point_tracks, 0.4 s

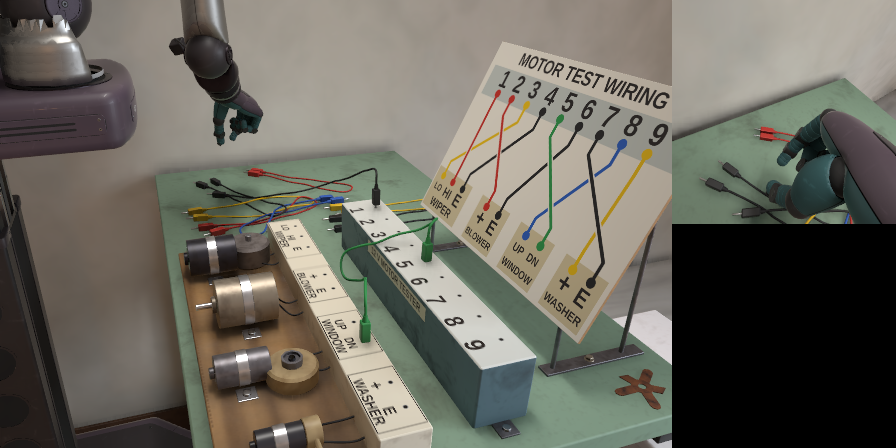R -220 -177 1210, -30 75 60, 59 -35 73, 8, tips 15 30 124, 15 63 125, 6 43 74, -10 40 66, -22 39 60. Base. Camera 489, 0 -90 -43
0: (238.6, 83.6, 1.138)
1: (221.6, 137.6, 1.199)
2: (231.7, 134.2, 1.220)
3: (0.015, 0.030, 0.124)
4: (0.015, 0.063, 0.125)
5: (0.006, 0.043, 0.074)
6: (-0.010, 0.040, 0.066)
7: (-0.022, 0.039, 0.060)
base: (0.000, 0.000, 0.000)

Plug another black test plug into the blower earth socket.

0: (234.8, 128.8, 1.178)
1: (213.2, 166.6, 1.259)
2: (224.7, 163.6, 1.276)
4: (0.015, 0.064, 0.125)
6: (-0.010, 0.040, 0.065)
7: (-0.021, 0.039, 0.060)
